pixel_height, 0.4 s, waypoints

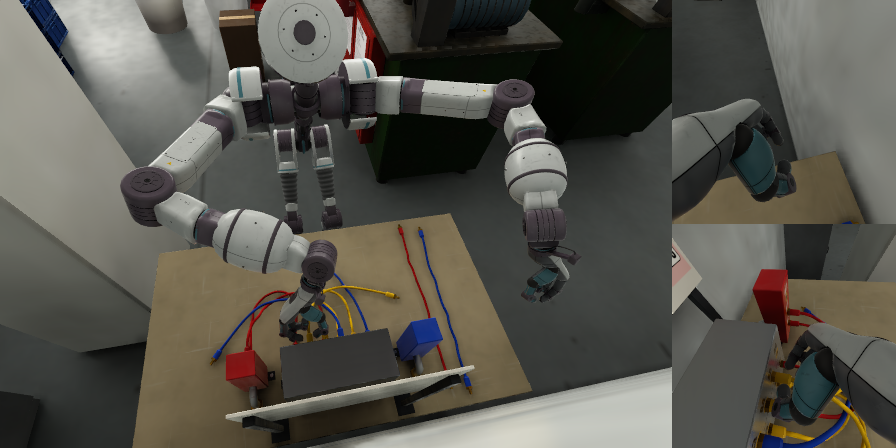R -48 923 237, 37 81 -46, -92 37 -8, 16, tips 24 32 133, 25 84 135, 9 54 93. L 594 871 329, -25 80 -55, -89 -41 -19, 16, tips 24 -33 133, 26 -84 135, 9 -54 93. Base. Camera 1069, 2 83 56, 100 -3 0

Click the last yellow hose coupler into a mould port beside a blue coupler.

R289315197500499500499t500500500i500501500m500500500 L481293162506459484500t500501500i500500500m500501499 B500500500
